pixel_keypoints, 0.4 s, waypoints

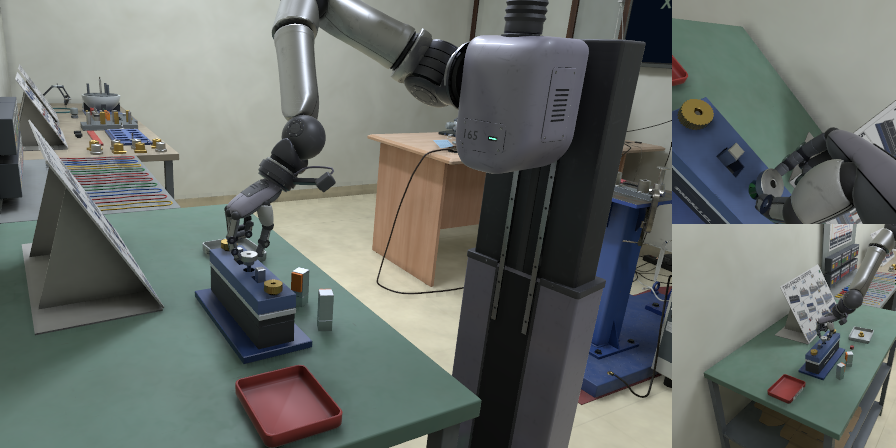R -138 44 858, -5 95 31, -87 11 -49, 12, tips 13 22 104, 13 57 105, 6 36 57, -8 34 51. Base. Camera 436, 5 -95 -31

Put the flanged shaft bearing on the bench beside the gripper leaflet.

R377416471385529469372531476t501506499i501493499m500501497r500501497 B500500500
